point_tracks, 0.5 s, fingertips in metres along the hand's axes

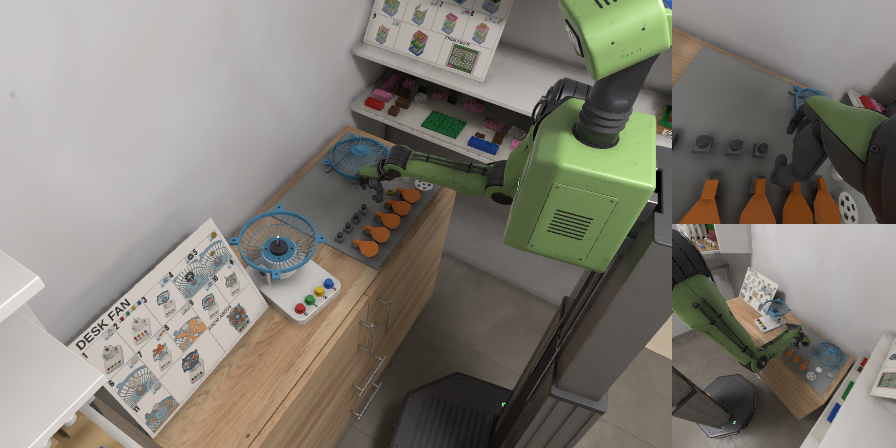R 100 -87 1650, 2 70 72, -55 -59 59, 23, tips 16 20 107, 17 74 108, 6 44 74, -10 41 65. Base. Camera 2041, 1 -67 -74
0: (369.6, 163.2, 1.563)
1: (372.7, 198.2, 1.637)
2: (364.2, 190.1, 1.662)
3 thumb: (0.016, 0.020, 0.107)
4 index: (0.017, 0.074, 0.108)
5 middle: (0.006, 0.044, 0.074)
6 ring: (-0.010, 0.041, 0.065)
base: (0.000, 0.000, 0.000)

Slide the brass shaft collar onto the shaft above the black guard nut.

0: (393.4, 154.2, 1.626)
1: (392.7, 187.6, 1.703)
2: (387.5, 179.6, 1.727)
3 thumb: (0.016, 0.023, 0.106)
4 index: (0.017, 0.070, 0.108)
5 middle: (0.007, 0.043, 0.074)
6 ring: (-0.010, 0.040, 0.066)
